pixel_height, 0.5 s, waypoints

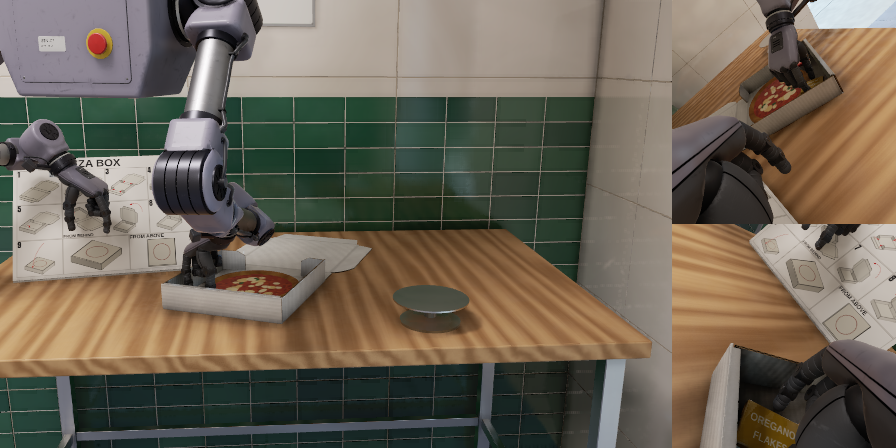R -284 473 1320, 0 100 0, -69 0 72, 25, tips 15 18 124, 23 74 126, 5 43 71, -12 41 62, -27 38 56. L -562 374 1464, 0 100 0, -99 0 11, 49, tips 14 -3 124, 24 -90 126, 5 -43 74, -11 -40 66, -27 -38 59. Base. Camera 506, 0 24 97, 100 0 0

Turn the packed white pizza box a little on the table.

R200280051500502500501t500501500i500499500m500501503r500499504l500499503 L089225132501499499499t500499499i500500500m500500500r500501500l500500499 B500499500
